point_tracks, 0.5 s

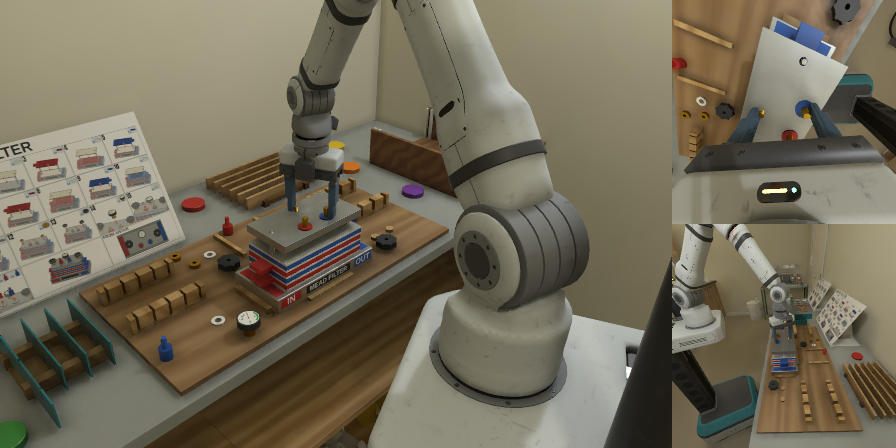R -47 -32 1130, -1 86 50, 95 17 -26, 72. Base. Camera 703, 1 -86 -50
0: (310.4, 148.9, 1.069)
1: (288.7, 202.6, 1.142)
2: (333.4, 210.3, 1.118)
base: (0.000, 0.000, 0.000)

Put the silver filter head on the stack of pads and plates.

0: (311.3, 150.7, 1.070)
1: (291.6, 204.7, 1.141)
2: (331.5, 211.7, 1.120)
